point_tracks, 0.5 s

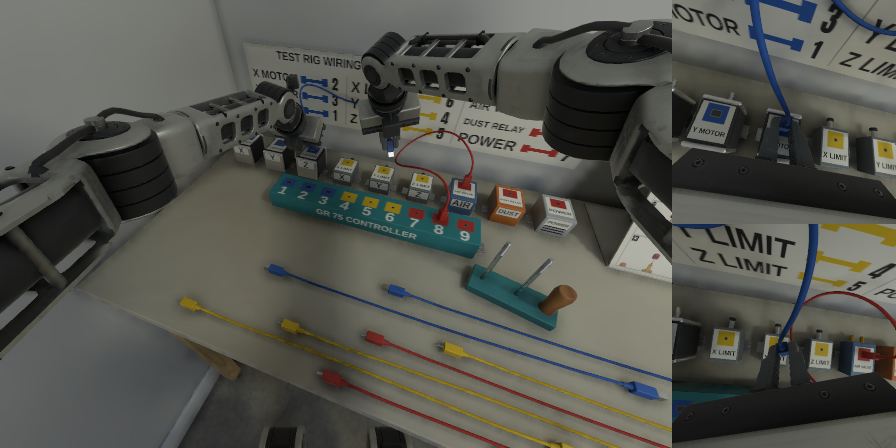R 122 -184 614, 21 33 92, 97 -14 -18, 14. L -63 -206 691, 23 5 97, 94 25 -23, 14. Base. Head 0 48. Camera 458, 0 -67 -74
0: (387.1, 102.7, 0.504)
1: (381.4, 143.1, 0.617)
2: (396.5, 140.2, 0.611)
10: (292.3, 122.7, 0.574)
11: (316.4, 143.3, 0.687)
12: (304.2, 140.9, 0.695)
base: (0.000, 0.000, 0.000)
head: (-0.001, 0.839)

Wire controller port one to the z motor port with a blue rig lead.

0: (387.0, 102.8, 0.505)
1: (384.5, 142.6, 0.617)
2: (393.4, 140.9, 0.613)
10: (293.2, 129.7, 0.586)
11: (314.3, 148.5, 0.701)
12: (307.2, 147.1, 0.705)
